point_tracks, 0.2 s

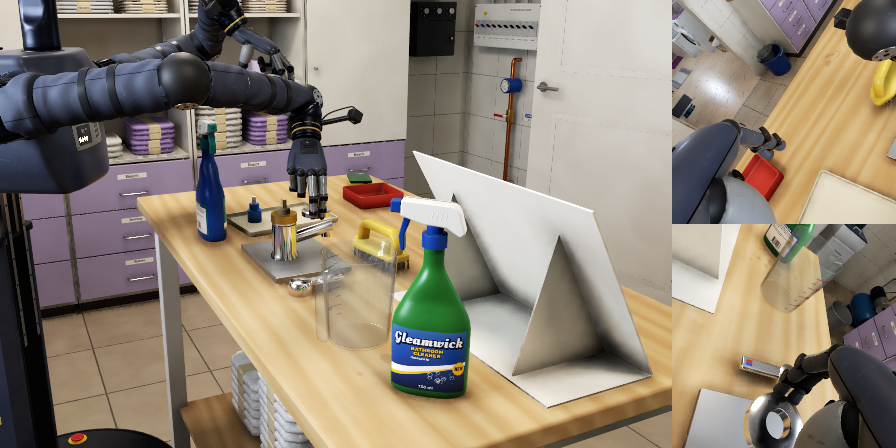R -40 -32 1377, -1 96 30, 10 30 -95, 50, tips 15 12 124, 24 78 125, 6 78 125, -10 42 56, -22 42 51. L -167 -313 1588, 0 96 30, -100 -2 7, 96, tips 15 12 123, 24 -105 124, 6 -106 125, -10 -40 66, -22 -39 60. Base. Camera 1382, 0 -96 -30
0: (315.0, 147.2, 1.342)
1: (313.7, 202.3, 1.411)
2: (316.2, 212.0, 1.344)
3: (0.015, 0.012, 0.124)
4: (0.024, 0.078, 0.125)
5: (0.006, 0.078, 0.125)
6: (-0.010, 0.042, 0.056)
7: (-0.022, 0.042, 0.051)
10: (260.0, 31.0, 1.552)
11: (236.6, 85.4, 1.592)
12: (286.9, 85.8, 1.584)
13: (0.015, 0.012, 0.123)
14: (0.024, -0.105, 0.124)
15: (0.006, -0.106, 0.125)
16: (-0.010, -0.040, 0.066)
17: (-0.022, -0.039, 0.060)
base: (0.000, 0.000, 0.000)

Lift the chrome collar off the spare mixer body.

0: (322.9, 160.8, 1.342)
1: (324.1, 216.4, 1.404)
2: (322.2, 224.6, 1.351)
3: (0.016, 0.025, 0.123)
4: (0.023, 0.072, 0.125)
5: (0.006, 0.072, 0.124)
6: (-0.011, 0.042, 0.056)
10: (260.0, 31.0, 1.553)
11: (236.6, 85.4, 1.592)
12: (286.9, 85.8, 1.584)
14: (0.023, -0.106, 0.124)
15: (0.005, -0.106, 0.125)
17: (-0.021, -0.039, 0.060)
